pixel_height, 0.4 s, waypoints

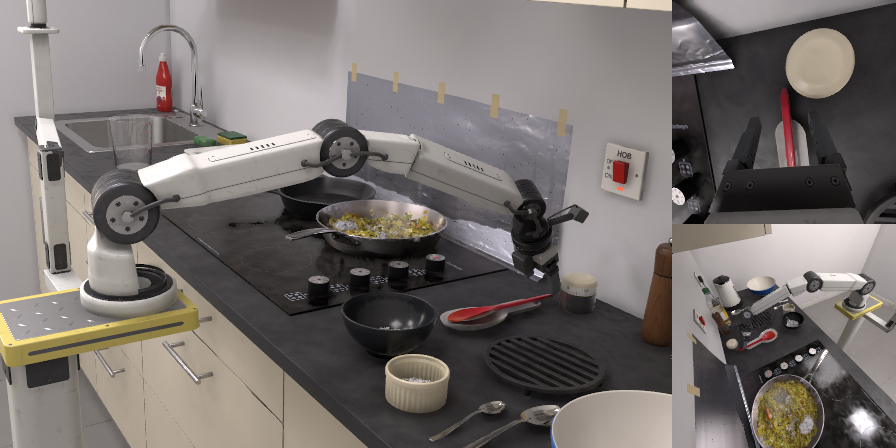R 383 532 1372, 32 87 38, 55 16 -82, 54. Camera 581, 1 30 95, 100 -3 0

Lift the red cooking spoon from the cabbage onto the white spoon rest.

R539249109500500500514
